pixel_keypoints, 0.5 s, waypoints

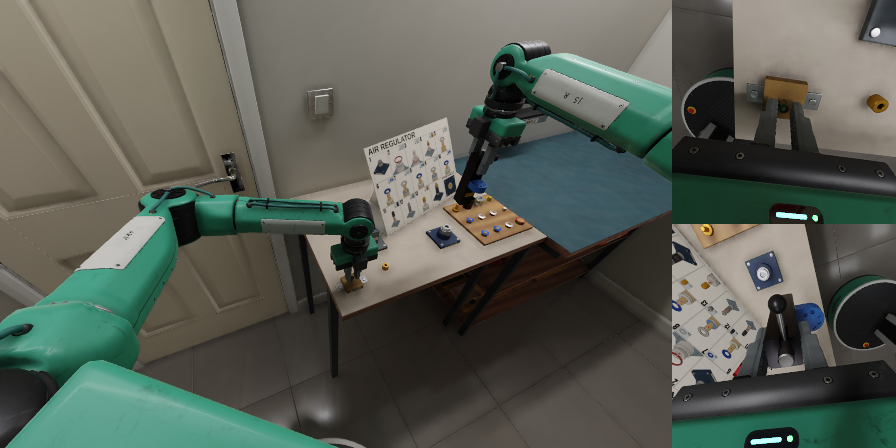R 339 -142 614, 0 73 68, 23 67 -71, 32. L 45 141 703, 0 73 68, 94 -24 26, 15. Base. Camera 624, 0 -73 -68

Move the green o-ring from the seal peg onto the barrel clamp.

R660334498633404492645417505 L518531500520573498510577501 B500500500
